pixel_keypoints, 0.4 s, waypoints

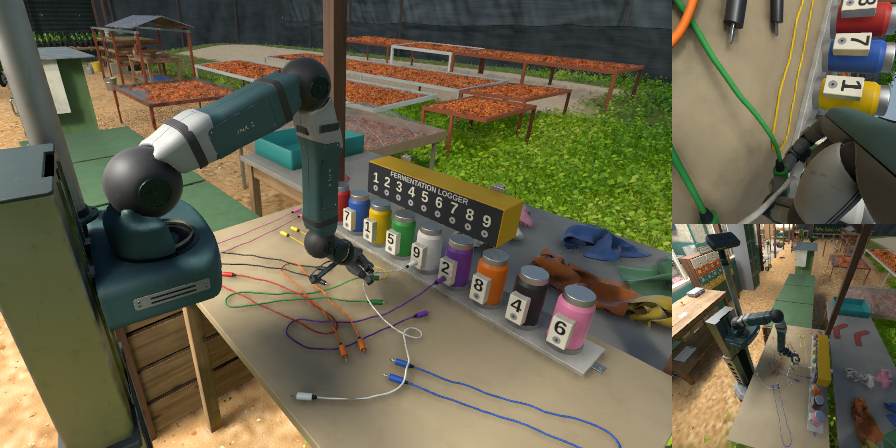R 105 150 1110, 71 67 22, 6 -37 93, 0, tips 19 34 107, 18 58 109, 5 40 64. Base. Camera 1540, 0 -89 -46

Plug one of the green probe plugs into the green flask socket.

R502517520536555519534554519t502522485i505478484m500500500 B500500500
